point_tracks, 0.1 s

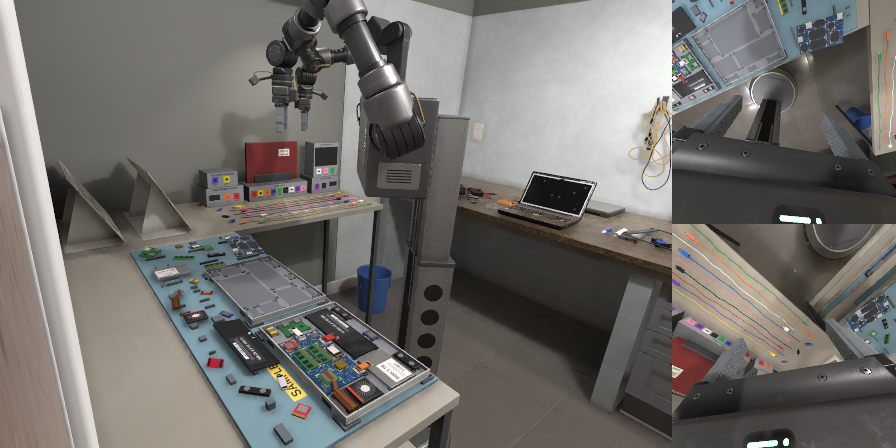R -138 -425 1693, -5 95 32, 2 32 -95, 110. L -168 -303 1206, -5 95 32, -2 -32 95, 110. Base. Camera 570, 5 -95 -32
0: (304.2, 97.3, 1.655)
1: (304.4, 124.9, 1.754)
2: (302.7, 127.3, 1.631)
10: (281.2, 85.3, 1.168)
11: (283.3, 124.5, 1.268)
12: (278.6, 127.8, 1.144)
base: (0.000, 0.000, 0.000)

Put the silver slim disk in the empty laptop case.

0: (304.4, 97.3, 1.655)
1: (304.6, 124.9, 1.754)
2: (302.9, 127.2, 1.631)
10: (281.5, 85.2, 1.168)
11: (283.5, 124.4, 1.267)
12: (278.8, 127.7, 1.144)
base: (0.000, 0.000, 0.128)
